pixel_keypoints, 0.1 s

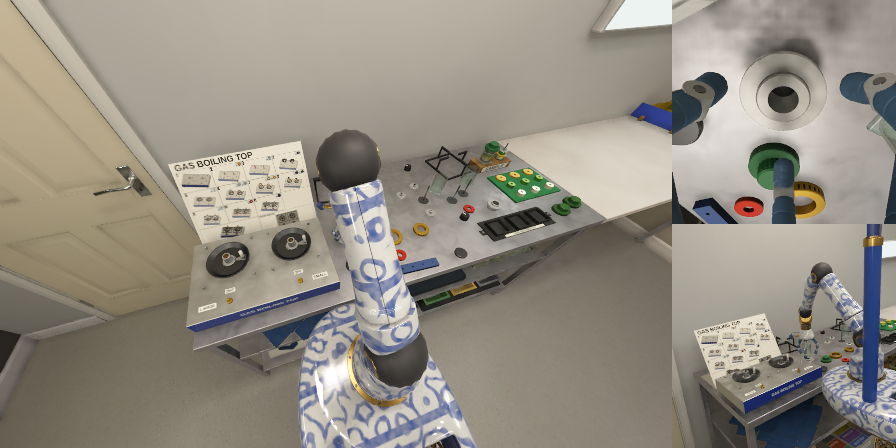R 35 19 852, 0 64 77, 58 -63 52, 86, tips 0 -51 147, 44 26 147, -44 25 147. Base. Camera 1595, 0 -64 -77

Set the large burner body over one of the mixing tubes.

R509476508499523504517494510t500499500i499500500m500500500 B500500500
